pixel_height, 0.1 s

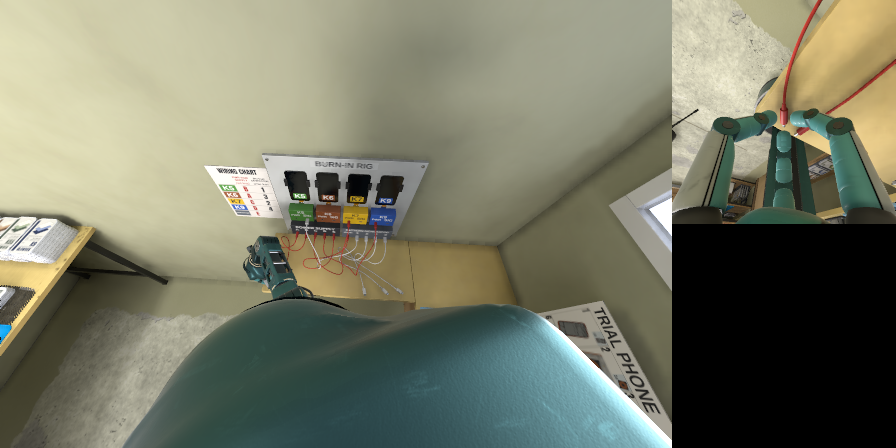R -269 878 292, 9 99 -14, 99 -8 5, 20, tips 0 -18 153, 15 9 152, -16 9 152. Base. Head -30 57. Camera 909, 0 84 54, 100 0 0

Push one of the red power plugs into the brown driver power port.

R268281022500500500500i500500500m500500500 B500500500
